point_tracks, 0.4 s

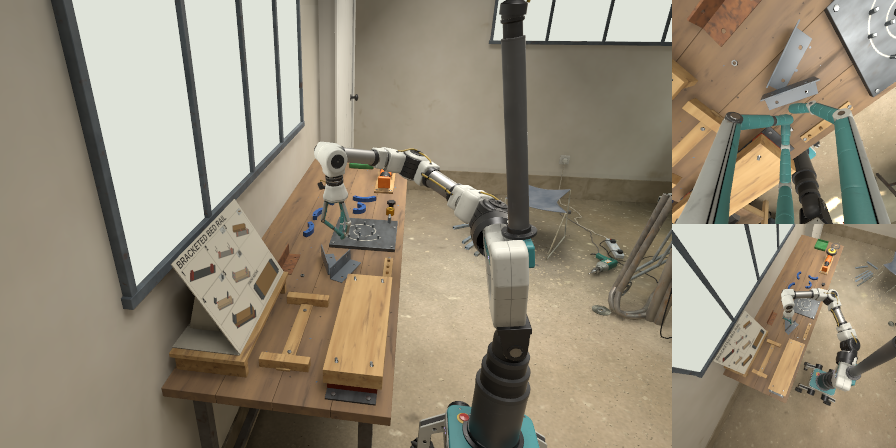R 9 41 1637, 7 88 48, 98 -14 12, 14, tips 0 10 190, 15 7 199, -11 10 198. Base. Camera 907, 0 -90 -43
0: (335.4, 204.3, 1.580)
1: (332.9, 235.3, 1.635)
2: (342.3, 233.9, 1.639)
3: (0.000, 0.010, 0.190)
4: (0.015, 0.007, 0.199)
5: (-0.011, 0.010, 0.198)
base: (0.000, 0.000, 0.000)

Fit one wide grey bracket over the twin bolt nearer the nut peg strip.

0: (337.8, 206.9, 1.560)
1: (336.4, 238.5, 1.614)
2: (346.9, 235.5, 1.624)
4: (0.017, 0.009, 0.200)
5: (-0.017, 0.010, 0.199)
